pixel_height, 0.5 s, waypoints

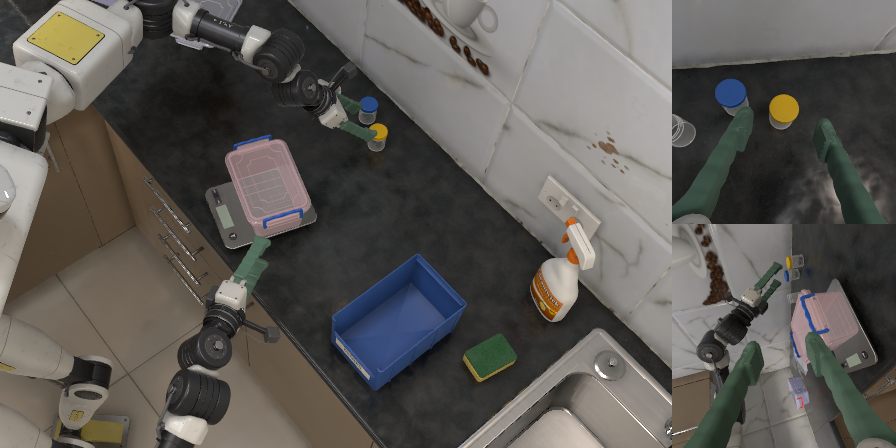R -69 1438 762, 33 24 91, -8 97 -23, 48. L 144 1531 1165, 61 75 26, 38 0 -92, 68. Camera 1646, 5 86 50, 100 -6 0

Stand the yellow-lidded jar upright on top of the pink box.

R258254209500500500500 L377136030500500499500
